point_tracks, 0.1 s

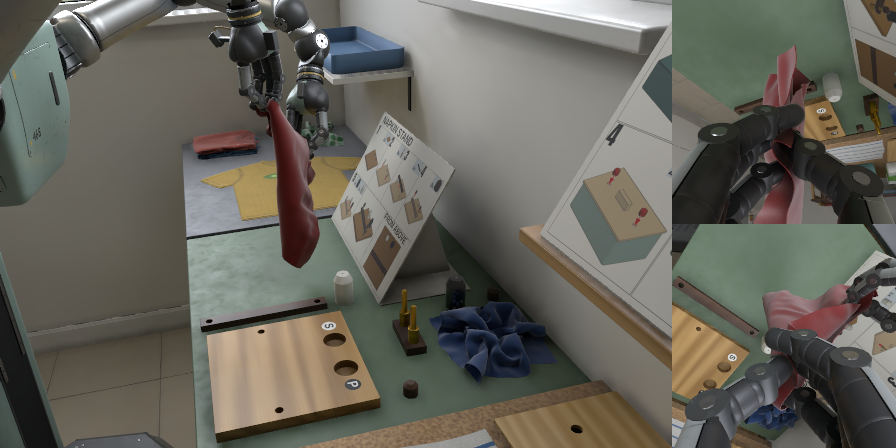R -135 -227 1137, 14 85 51, 51 -51 70, 0, tips 0 -3 144, 23 -4 144, 0 10 150, -23 -4 144. L -66 -157 1300, -6 99 -13, 95 2 -30, 0, tips 0 5 145, 23 5 144, 0 -11 150, -23 3 145. Base. Camera 662, -6 -90 -43
0: (248.5, 36.8, 1.076)
1: (259.2, 103.4, 1.130)
2: (265.5, 99.4, 1.144)
3: (0.000, -0.003, 0.144)
4: (0.023, -0.004, 0.144)
5: (0.000, 0.010, 0.150)
6: (-0.023, -0.004, 0.144)
10: (308.0, 95.1, 1.315)
11: (308.6, 149.2, 1.297)
12: (299.8, 149.4, 1.303)
13: (0.000, 0.005, 0.145)
14: (0.023, 0.005, 0.144)
15: (0.000, -0.011, 0.150)
16: (-0.023, 0.003, 0.145)
base: (0.000, 0.000, 0.000)

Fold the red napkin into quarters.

0: (232.4, 40.3, 1.069)
1: (244.2, 107.4, 1.121)
2: (249.2, 103.4, 1.137)
3: (0.000, 0.006, 0.139)
4: (0.023, -0.003, 0.145)
5: (0.000, -0.005, 0.144)
6: (-0.023, -0.005, 0.144)
10: (309.8, 83.0, 1.281)
11: (309.7, 140.5, 1.284)
12: (301.7, 140.2, 1.293)
13: (0.000, -0.006, 0.140)
15: (0.000, 0.004, 0.144)
16: (-0.023, 0.004, 0.144)
